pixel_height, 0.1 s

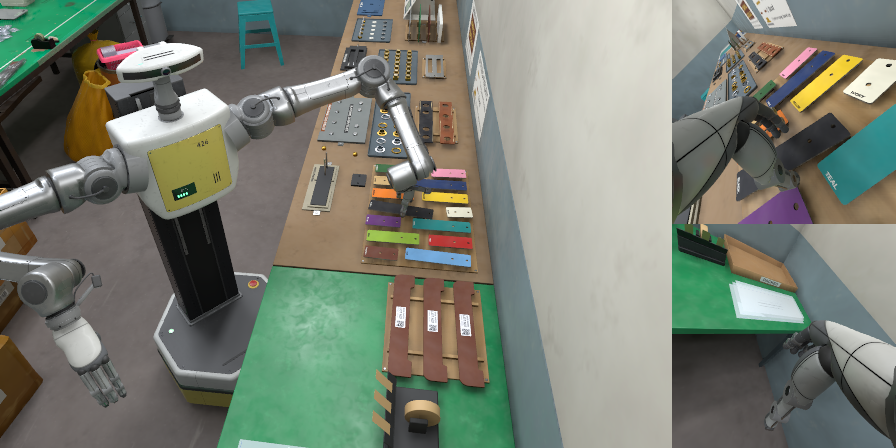R -509 948 559, 0 100 0, 62 0 -78, 104, tips 9 -10 133, 25 112 135, 7 113 135, -11 113 131. L 221 1107 1281, 0 100 0, -25 0 -97, 65, tips 12 -10 134, 26 -91 135, 7 -92 135, -11 -44 71. Base. Camera 1139, -1 68 73, 100 2 0

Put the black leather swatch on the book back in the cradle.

R106373190 L405208017500501500490t501494500i500507500m500507500r500500500 B500500500
